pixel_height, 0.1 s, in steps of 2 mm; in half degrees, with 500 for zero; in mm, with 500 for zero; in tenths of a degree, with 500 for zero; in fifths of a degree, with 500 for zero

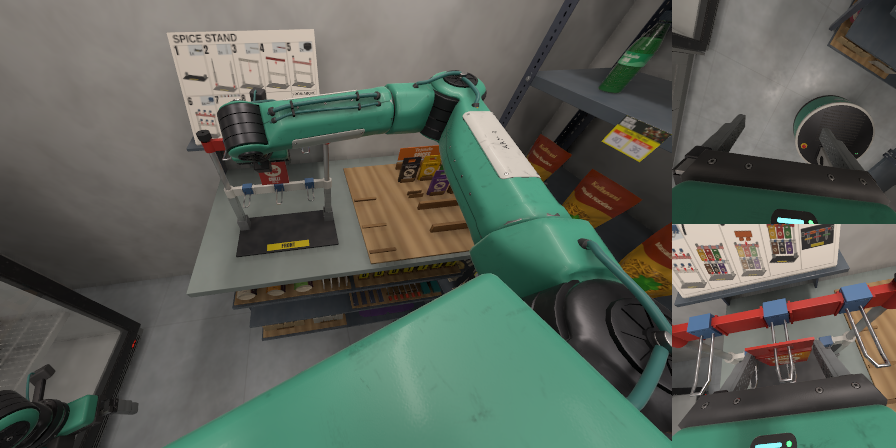R -169 325 502, -10 71 70, 99 0 14, 83. L -519 665 -7, 0 100 0, 90 0 43, 110. Base. Head -26 49. Camera 1488, 0 75 66, 100 0 0

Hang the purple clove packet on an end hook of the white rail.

R268159584500500500500 L100423411 E501500
